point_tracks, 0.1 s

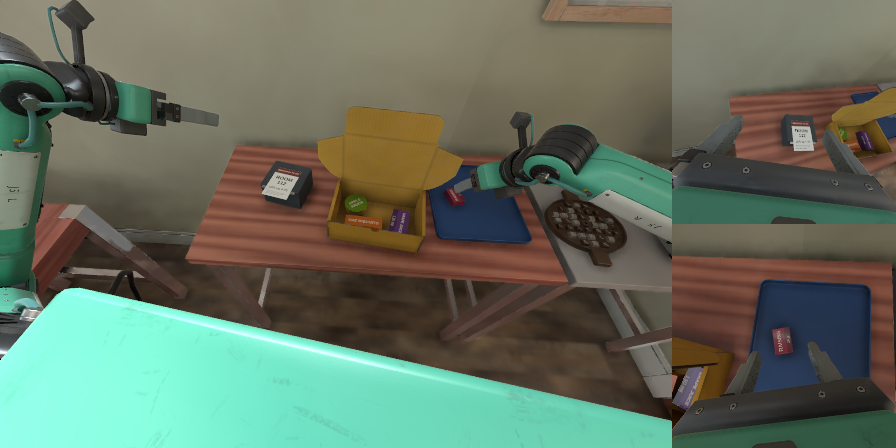R 325 -91 613, -11 8 99, 98 -17 12, 65. L -268 -199 471, 44 -18 88, 88 31 -37, 110. Base. Camera 532, 0 -58 -81
0: (512.8, 170.4, 0.494)
1: (456.3, 187.2, 0.608)
2: (489.3, 181.8, 0.618)
10: (106.6, 96.9, 0.365)
11: (212.1, 118.7, 0.447)
12: (164.1, 107.8, 0.495)
base: (0.000, 0.000, 0.000)

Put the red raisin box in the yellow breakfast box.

0: (513.0, 166.7, 0.506)
1: (457.5, 183.5, 0.620)
2: (489.8, 178.2, 0.630)
10: (106.4, 96.9, 0.365)
11: (212.0, 118.7, 0.446)
12: (163.9, 107.7, 0.494)
